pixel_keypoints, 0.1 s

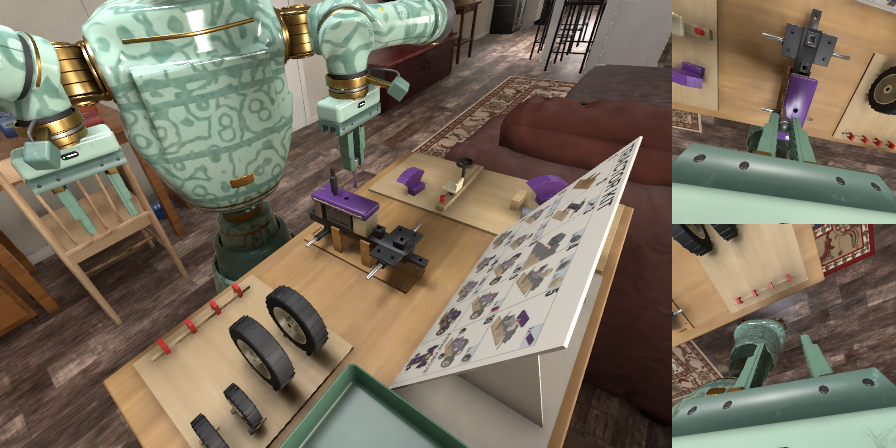R -339 -13 501, 10 78 61, -77 45 -46, 47. L 32 -116 613, 10 78 62, -65 52 -56, 16. Base. Camera 498, -9 -78 -61

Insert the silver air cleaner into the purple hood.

R227374500298472500250501500 L501315490503418497510411483 B500500500
